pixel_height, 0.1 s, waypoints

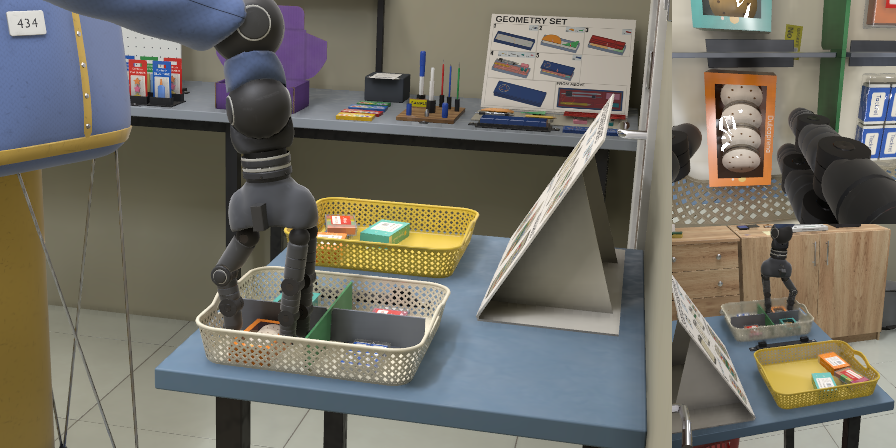R -51 479 1312, 14 99 -5, 94 -14 -30, 59, tips 0 -73 177, 15 13 190, -15 5 188. Base. Camera 532, 1 26 96, 100 -2 0

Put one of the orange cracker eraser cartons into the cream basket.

R285325041501498500499t500500501i500500500m500505501 B500500500
